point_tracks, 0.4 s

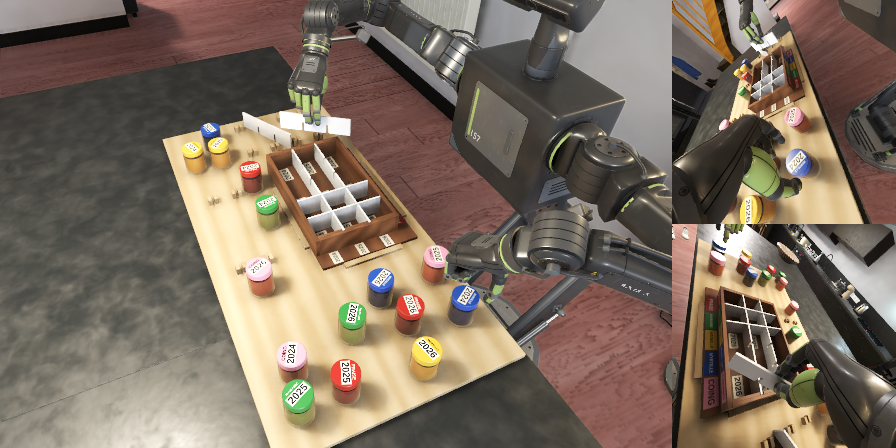R -49 -245 1131, -3 77 64, -25 61 -75, 0, tips 15 39 124, 24 53 126, 7 54 125, -10 43 56, -22 41 51. L 225 98 819, 0 72 70, 63 54 -55, 39, tips 15 -10 124, 15 -84 125, 6 -44 74, -10 -40 66, -21 -39 60. Base. Camera 759, 0 -71 -70
0: (313.6, 66.5, 1.055)
1: (314.9, 115.0, 1.139)
2: (312.5, 118.9, 1.124)
3: (0.015, 0.039, 0.124)
4: (0.024, 0.053, 0.126)
5: (0.007, 0.054, 0.125)
6: (-0.010, 0.043, 0.056)
7: (-0.022, 0.041, 0.051)
10: (485.2, 231.0, 0.735)
11: (483.7, 292.4, 0.803)
12: (455.9, 271.0, 0.835)
13: (0.015, -0.010, 0.124)
14: (0.015, -0.084, 0.125)
15: (0.006, -0.044, 0.074)
16: (-0.010, -0.040, 0.066)
17: (-0.021, -0.039, 0.060)
base: (0.000, 0.000, 0.000)

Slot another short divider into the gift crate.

0: (315.1, 78.3, 1.018)
1: (316.4, 127.6, 1.102)
2: (316.5, 132.0, 1.086)
3: (0.016, 0.051, 0.120)
4: (0.023, 0.046, 0.123)
5: (0.006, 0.049, 0.123)
6: (-0.010, 0.043, 0.055)
7: (-0.021, 0.041, 0.051)
10: (485.2, 231.0, 0.735)
11: (483.7, 292.5, 0.803)
12: (455.9, 271.0, 0.835)
13: (0.015, -0.009, 0.124)
15: (0.006, -0.043, 0.074)
16: (-0.009, -0.040, 0.066)
17: (-0.021, -0.040, 0.059)
